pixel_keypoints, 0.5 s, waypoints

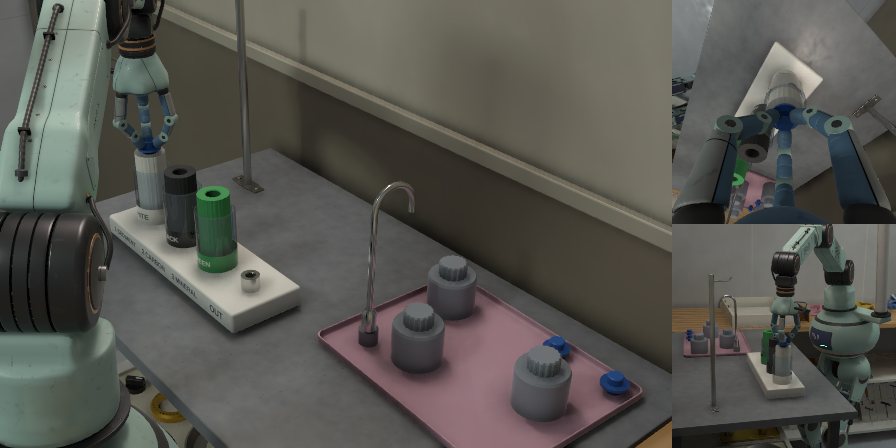R -320 -145 1562, 1 88 47, 73 -33 60, 16, tips 0 -15 146, 14 8 146, -15 9 146. Base. Camera 1647, 0 -87 -49

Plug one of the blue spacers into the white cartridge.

R305287507306390507321383505t499524485i470483477m531482476 B500500500
